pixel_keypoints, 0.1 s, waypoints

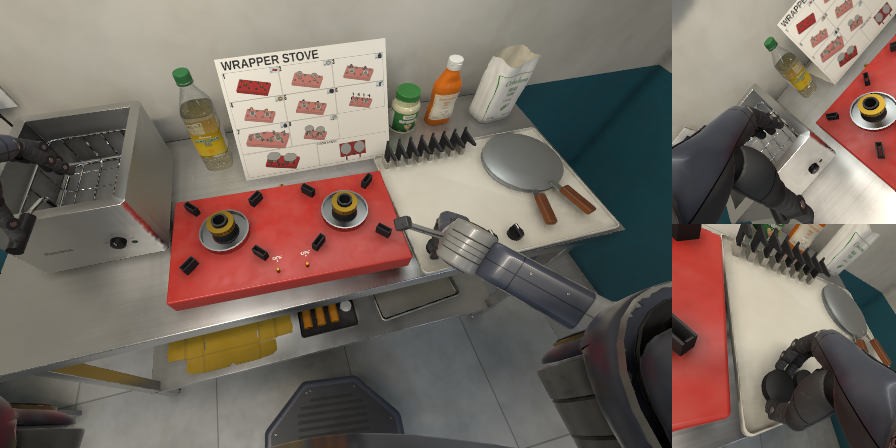R 229 48 705, 1 52 85, 39 -79 48, 37, tips 15 20 124, 24 72 125, 6 73 125, -9 40 59, -21 40 53. L -424 -37 445, 0 54 84, -8 84 -54, 96, tips 15 12 123, 21 -106 124, 4 -106 125, -13 -107 122, -28 -104 102. Base. Head -7 57. Camera 667, 0 -54 -84

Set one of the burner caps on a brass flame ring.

R617484492598539498602517488t501517497i499492499m500492498r500501498l500501499 L130362499181512500228416500 B500500500 E501498
